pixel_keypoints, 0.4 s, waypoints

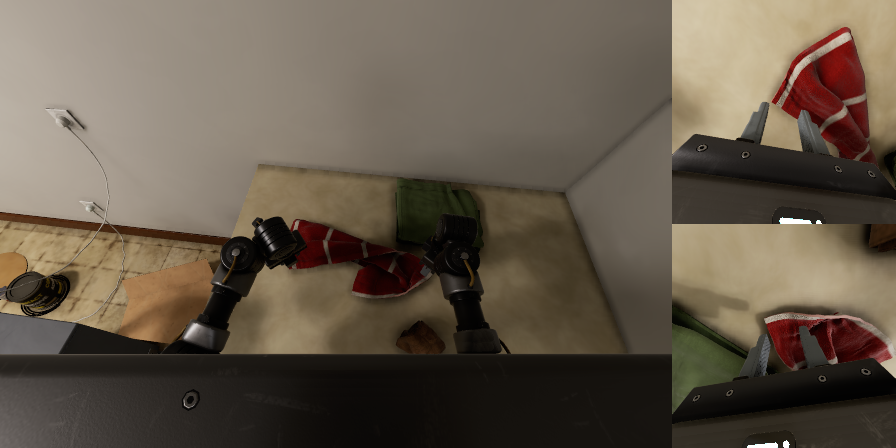R 277 125 816, 0 53 85, -70 60 -38, 42. L -137 95 805, -2 31 95, 84 -51 19, 42. Base. Head 0 58. Camera 1626, 0 -53 -85

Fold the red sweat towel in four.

R605534501 L447523533459531529447557518 B500500500 E500500
